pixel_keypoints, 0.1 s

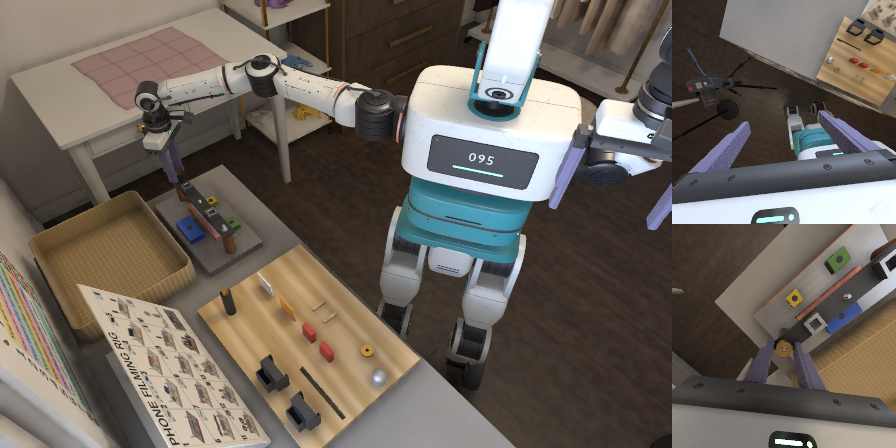R -468 -150 1379, 1 66 75, -15 74 -65, 36. L 403 -23 708, 1 67 75, -95 -23 22, 128. Base. Camera 1052, -1 -67 -75

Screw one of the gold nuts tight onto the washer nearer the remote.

R329374500339413500342431500 L803381500 B500500500
